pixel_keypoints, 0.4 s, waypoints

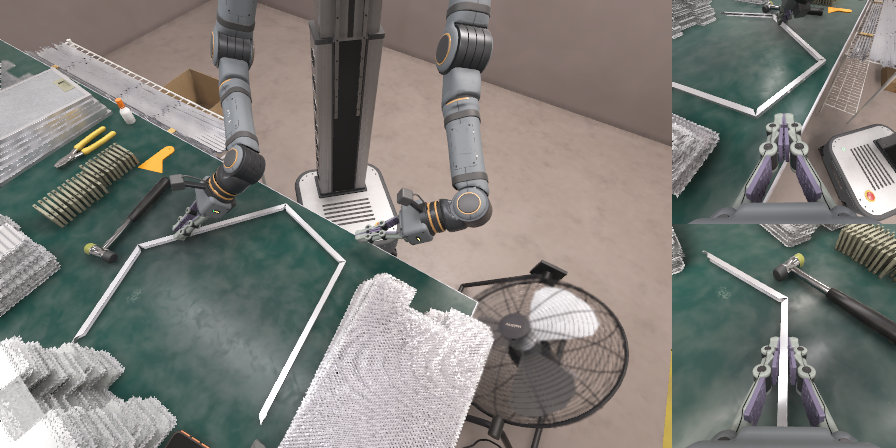R -349 13 770, -72 58 37, -35 -78 52, 10. L 62 26 747, -86 25 45, 6 -83 56, 0. Camera 1436, 1 -56 -83

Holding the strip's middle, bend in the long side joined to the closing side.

R388444523357494529356484522
